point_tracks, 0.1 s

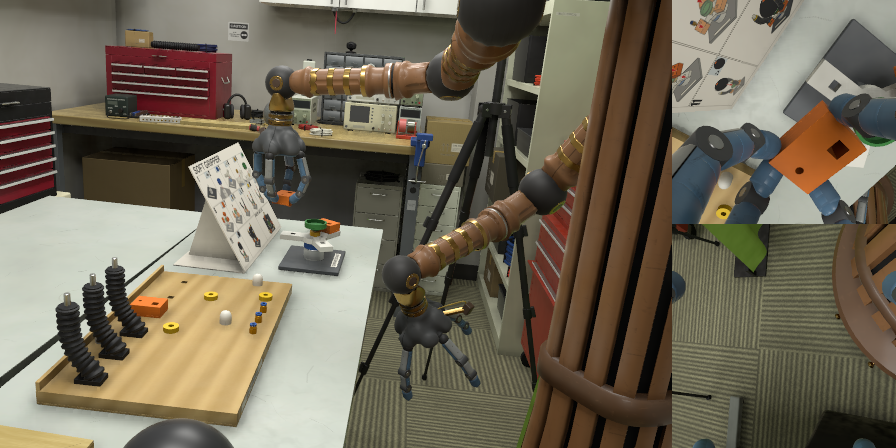R 240 322 1426, 36 76 53, -70 60 -38, 195, tips 0 -110 179, 109 0 179, 0 109 179, -109 0 179. L -151 -75 1555, -7 96 28, 29 -25 92, 56, tips 0 61 179, 17 0 178, 0 -14 178, -43 0 178. Base. Camera 1311, 7 -96 -28
0: (422.2, 325.3, 1.362)
1: (464.9, 328.9, 1.467)
2: (407.0, 391.9, 1.385)
3: (0.000, -0.110, 0.179)
4: (0.109, 0.000, 0.179)
5: (0.000, 0.109, 0.179)
6: (-0.109, 0.000, 0.179)
10: (278.2, 147.4, 1.522)
11: (281.7, 190.8, 1.590)
12: (270.4, 196.8, 1.520)
13: (0.000, 0.061, 0.179)
14: (0.017, 0.000, 0.178)
15: (0.000, -0.014, 0.178)
16: (-0.043, 0.000, 0.178)
base: (0.000, 0.000, 0.000)

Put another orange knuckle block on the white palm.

0: (422.1, 325.5, 1.362)
1: (464.8, 329.0, 1.467)
2: (407.0, 392.0, 1.385)
10: (284.6, 152.1, 1.543)
11: (285.8, 195.0, 1.606)
12: (279.2, 200.3, 1.548)
13: (0.000, 0.045, 0.175)
14: (-0.004, 0.000, 0.166)
15: (0.000, 0.006, 0.166)
16: (-0.021, 0.000, 0.170)
